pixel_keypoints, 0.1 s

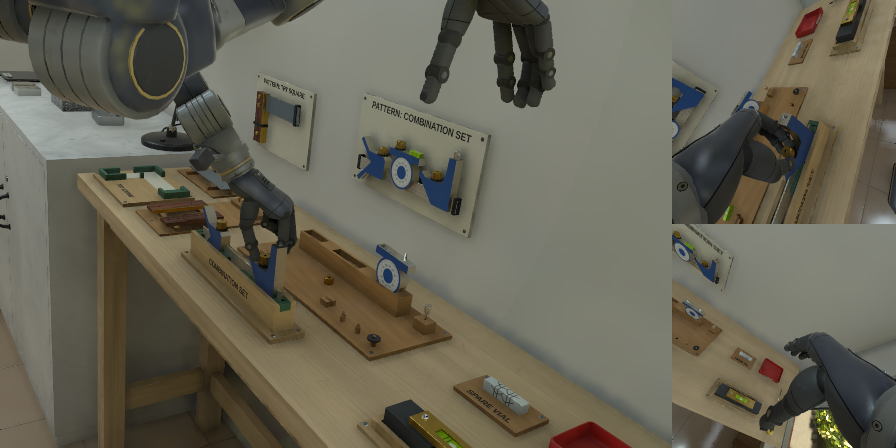R 139 -133 675, -12 93 34, 82 -10 56, 96, tips 15 -12 123, 21 106 124, 4 106 125, -13 107 122, -28 104 102. L -116 50 1083, -12 93 35, -99 -15 6, 10, tips 15 -35 124, 24 -60 126, 6 -59 125, -10 -42 56, -22 -42 51. Base. Camera 534, 12 -93 -34

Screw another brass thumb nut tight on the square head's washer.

R660126500593301500674303500 L434440500417544497439547502t500502500i500499500m500498500r500500500l501500500
